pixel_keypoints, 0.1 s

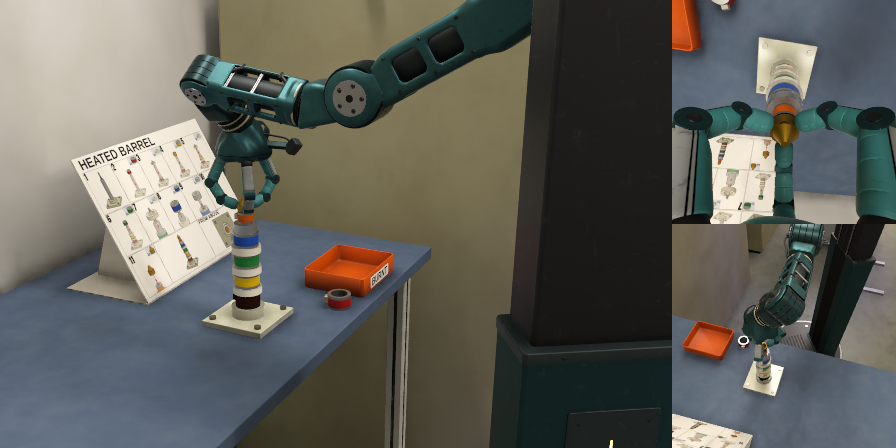R -157 -24 1465, 0 95 32, -73 21 -65, 24, tips 0 -20 136, 18 10 136, -18 10 137. Base. Camera 652, 0 -95 -32

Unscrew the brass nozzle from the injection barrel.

R407377500416474501402482499t500499500i499499499m502499499 B500500500
